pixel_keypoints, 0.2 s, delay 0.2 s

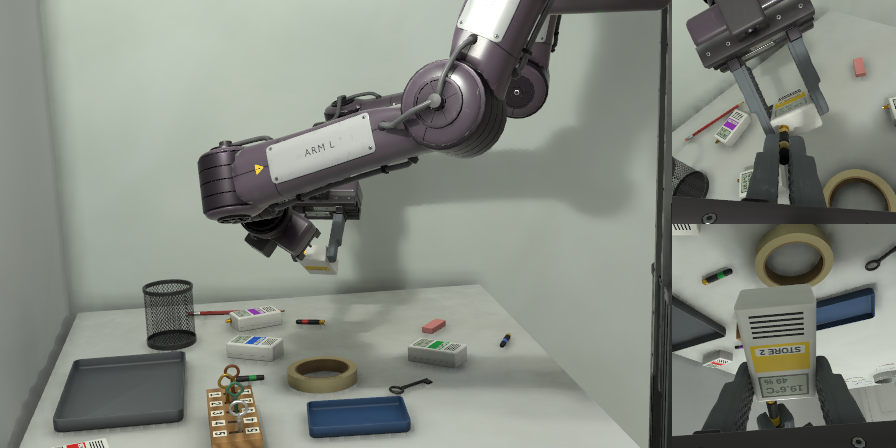R -32 42 1512, -14 83 -53, 97 1 -25, 44. L -59 26 1455, 23 31 92, 79 49 -36, 7. Base. Camera 535, -4 -98 -21

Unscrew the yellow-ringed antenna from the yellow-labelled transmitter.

R489443500460540500495541501 L433487499469537498447515501 B500500500
